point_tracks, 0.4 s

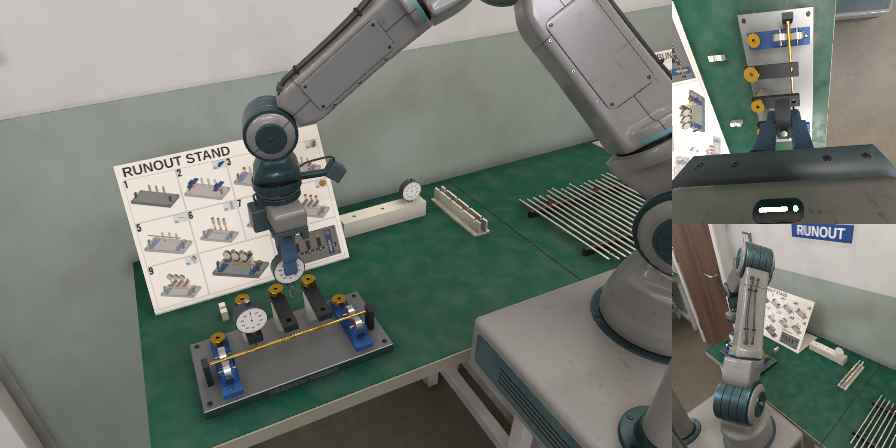R -76 60 771, 5 84 55, 38 49 -79, 18. Base. Camera 668, -6 -83 -55
0: (277.8, 194.9, 0.705)
1: (283.1, 254.8, 0.785)
2: (290.3, 268.1, 0.756)
base: (0.000, 0.000, 0.000)

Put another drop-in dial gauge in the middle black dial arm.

0: (273.2, 211.4, 0.697)
1: (280.5, 273.8, 0.770)
2: (284.3, 281.2, 0.754)
